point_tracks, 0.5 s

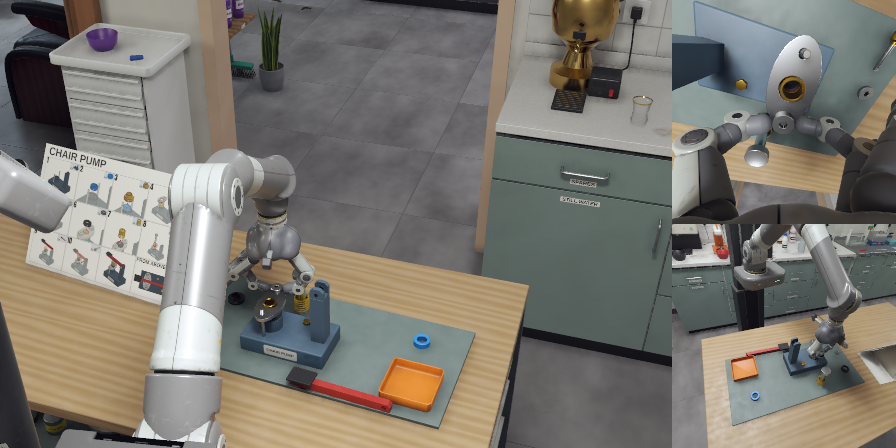R -128 143 1903, 1 83 55, -99 -7 12, 28, tips 0 -27 158, 30 125 157, 0 24 160, -30 123 159. Camera 1285, -1 -83 -55
0: (272.9, 243.9, 1.837)
1: (286.6, 290.5, 1.900)
2: (264.8, 288.8, 1.906)
3: (0.000, -0.027, 0.158)
4: (0.030, 0.125, 0.157)
5: (0.000, 0.024, 0.160)
6: (-0.030, 0.123, 0.159)

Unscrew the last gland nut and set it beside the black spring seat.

0: (273.2, 243.8, 1.837)
1: (282.3, 290.1, 1.901)
2: (269.4, 289.1, 1.905)
3: (0.000, -0.023, 0.158)
5: (0.000, 0.020, 0.160)
6: (-0.030, 0.125, 0.156)
